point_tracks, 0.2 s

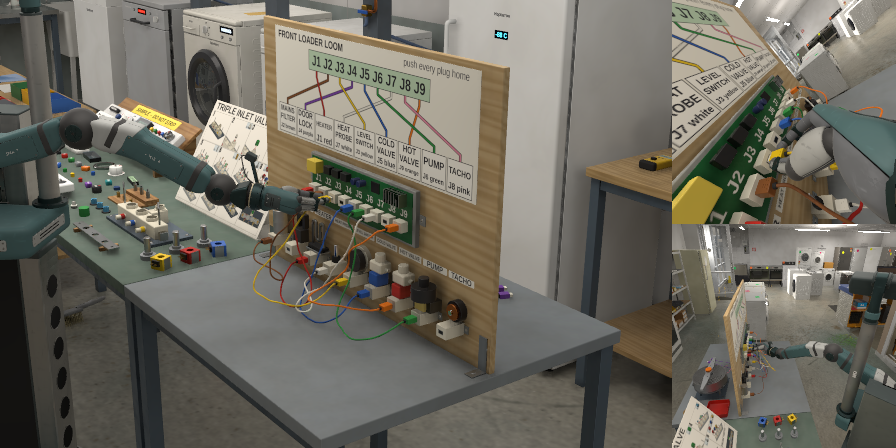R -35 -60 2400, 86 -4 51, 49 38 -79, 5, tips 14 33 124, 16 60 125, 6 45 62. Base. Camera 995, -1 -94 -33
0: (274.8, 199.1, 2.339)
1: (317.7, 195.6, 2.410)
2: (322.6, 199.4, 2.391)
3: (0.014, 0.033, 0.124)
4: (0.016, 0.060, 0.125)
5: (0.006, 0.045, 0.062)
base: (0.000, 0.000, 0.000)

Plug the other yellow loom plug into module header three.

0: (275.6, 199.0, 2.340)
1: (318.8, 195.8, 2.409)
2: (322.9, 198.9, 2.393)
3: (0.016, 0.048, 0.119)
4: (0.018, 0.046, 0.120)
